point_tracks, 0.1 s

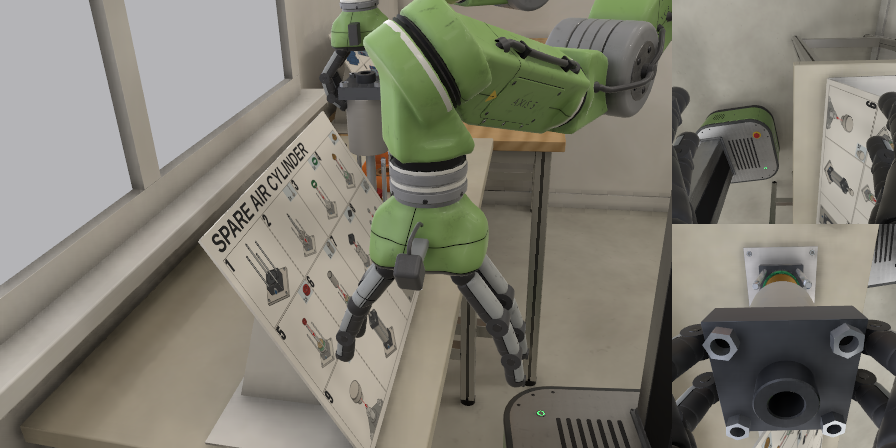R 51 -198 1070, 10 89 44, 96 3 -28, 54, tips 19 -35 140, 18 35 139, -18 35 139, -18 -35 139. L 84 109 579, 8 90 44, -94 -8 32, 126, tips 18 74 147, 18 -74 147, -18 -74 147, -18 74 147. Base. Camera 1339, -8 -90 -44
0: (360.2, 26.5, 1.018)
1: (344.7, 102.1, 1.081)
2: (388.4, 101.2, 1.060)
3: (0.019, -0.035, 0.140)
4: (0.018, 0.035, 0.139)
5: (-0.018, 0.035, 0.139)
6: (-0.018, -0.035, 0.139)
10: (428.0, 224.7, 0.526)
11: (351.3, 335.2, 0.602)
12: (515.2, 357.7, 0.555)
13: (0.018, 0.074, 0.147)
14: (0.018, -0.074, 0.147)
15: (-0.018, -0.074, 0.147)
16: (-0.018, 0.074, 0.147)
base: (0.000, 0.000, 0.000)

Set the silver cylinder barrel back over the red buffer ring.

0: (361.0, 30.0, 1.020)
1: (349.6, 105.1, 1.081)
2: (384.4, 104.5, 1.065)
3: (0.018, -0.012, 0.131)
4: (0.019, 0.004, 0.128)
5: (-0.018, 0.004, 0.128)
6: (-0.017, -0.003, 0.128)
10: (428.9, 224.5, 0.526)
11: (352.1, 335.1, 0.602)
12: (516.1, 357.5, 0.555)
